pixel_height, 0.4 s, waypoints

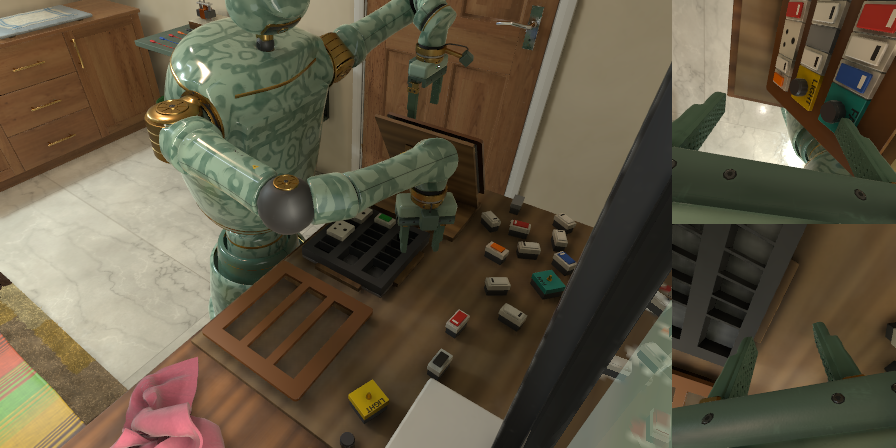R 171 638 700, -1 100 0, 100 1 5, 57. L 214 490 1046, 0 100 0, -59 0 -80, 110. Base. Camera 740, -1 64 77, 100 1 0

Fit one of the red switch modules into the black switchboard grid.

R448283097500445499500 L423106250 B500500500
